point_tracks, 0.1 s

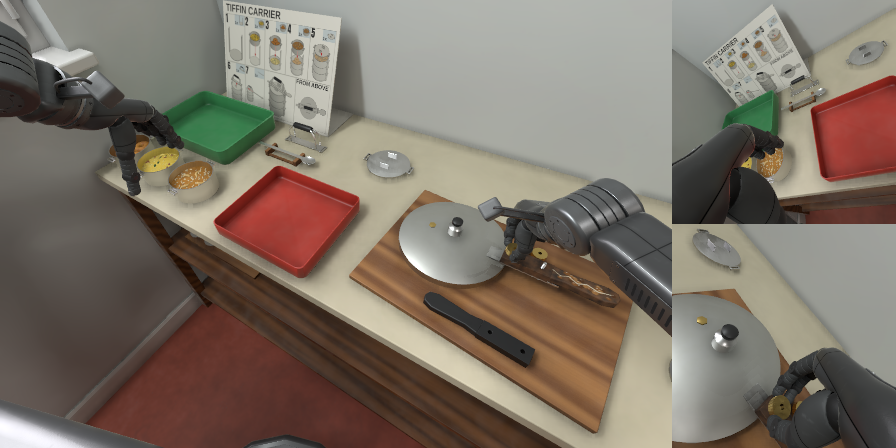R 319 44 597, 7 67 74, 26 -73 63, 19, tips 16 30 124, 24 64 125, 6 65 125, -10 42 56, -22 42 51. L -288 -97 536, 6 66 74, -22 74 -64, 96, tips 15 12 123, 21 -106 124, 4 -106 125, -13 -107 122, -28 -104 102. Base. Camera 1368, -7 -66 -75
0: (539.6, 199.1, 0.508)
1: (514.8, 256.3, 0.585)
2: (513.1, 239.3, 0.610)
3: (0.016, 0.030, 0.124)
4: (0.024, 0.064, 0.125)
5: (0.006, 0.065, 0.125)
6: (-0.010, 0.042, 0.056)
7: (-0.022, 0.042, 0.051)
10: (113.3, 90.2, 0.447)
11: (132.9, 186.5, 0.499)
12: (174.3, 141.2, 0.573)
13: (0.015, 0.012, 0.123)
14: (0.021, -0.106, 0.124)
15: (0.004, -0.106, 0.125)
16: (-0.013, -0.107, 0.122)
17: (-0.028, -0.104, 0.102)
base: (0.000, 0.000, 0.000)

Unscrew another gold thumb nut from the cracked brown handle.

0: (540.9, 198.5, 0.508)
1: (517.5, 252.6, 0.589)
2: (511.4, 241.8, 0.606)
3: (0.016, 0.037, 0.122)
4: (0.023, 0.060, 0.124)
5: (0.006, 0.061, 0.124)
6: (-0.010, 0.043, 0.055)
7: (-0.021, 0.041, 0.051)
10: (113.2, 90.3, 0.447)
11: (132.7, 186.5, 0.499)
12: (174.1, 141.3, 0.573)
